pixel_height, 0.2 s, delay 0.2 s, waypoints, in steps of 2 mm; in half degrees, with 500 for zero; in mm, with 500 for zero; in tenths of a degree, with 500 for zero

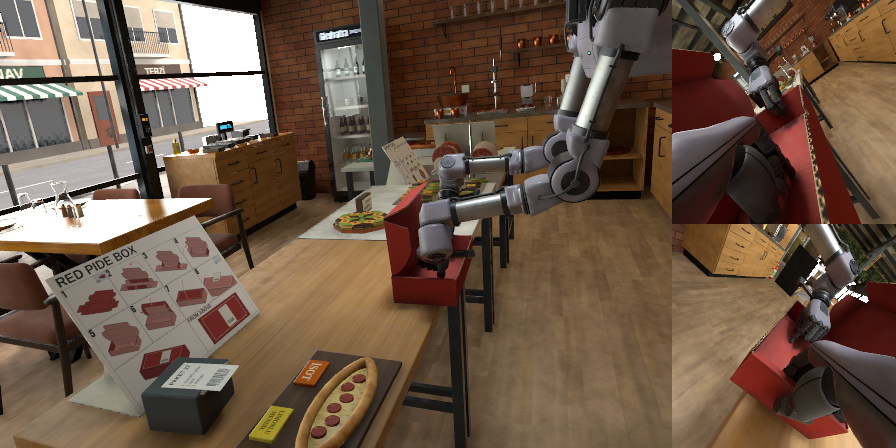R 290 501 1408, -9 100 -2, -37 -5 -93, 14, tips 14 40 125, 23 70 125, 5 69 124, -12 43 56, -28 40 51. L 224 526 1228, 3 95 30, -12 31 -94, 0, tips 22 -44 80, 21 -50 125, 5 -44 75, -11 -40 66, -27 -37 59. Base. Camera 1339, -3 27 96, 99 11 0

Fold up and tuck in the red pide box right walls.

R449243420490500503486t507539478i499485496m500485494r500500500l500500500 L442281399498500500500t500500500i501489502m500500500r500500500l500500501 B500500500
